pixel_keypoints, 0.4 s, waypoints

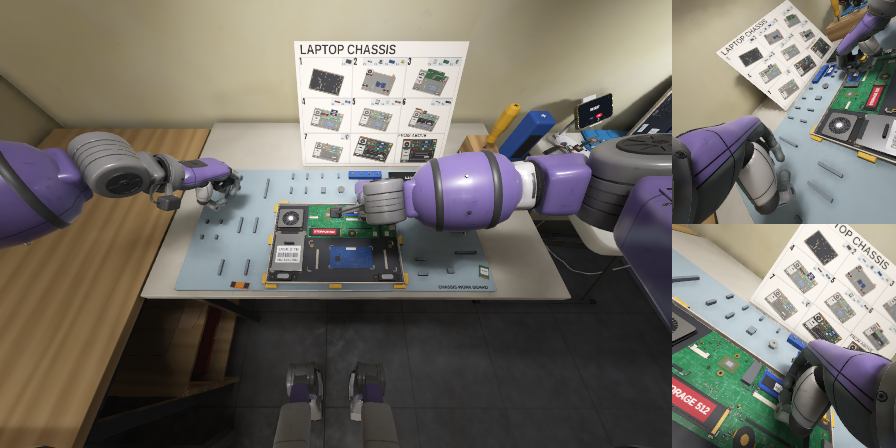R 65 -31 592, 0 50 87, 0 -87 50, 0, tips 18 38 105, 19 55 106, 6 43 74, -10 40 66. L -250 -57 526, 0 50 87, -50 75 -43, 5, tips 18 -32 106, 18 -62 108, 7 -43 74, -10 -40 66. Base. Head 0 60. Camera 511, 0 -50 -87

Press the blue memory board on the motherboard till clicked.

R528443523524492515522479521t501506497i501495498m501500497r500500497 L367406502390466504396459498t500500500i500500500m500500500r500501499 B500500500 E495497
